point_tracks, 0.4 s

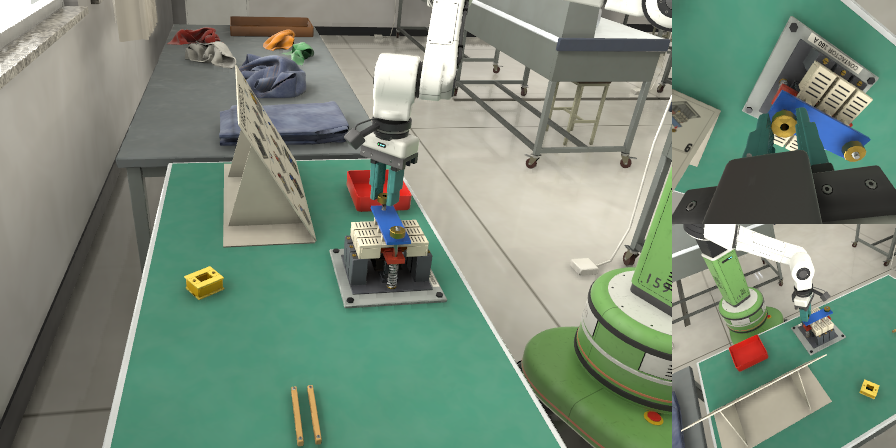R 93 -55 1101, -4 87 49, 76 34 -55, 27. Base. Camera 639, 4 -87 -49
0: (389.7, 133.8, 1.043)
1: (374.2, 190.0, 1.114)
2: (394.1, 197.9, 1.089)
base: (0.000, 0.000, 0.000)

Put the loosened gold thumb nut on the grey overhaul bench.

0: (388.5, 113.6, 1.034)
1: (379.5, 173.2, 1.101)
2: (385.9, 177.3, 1.086)
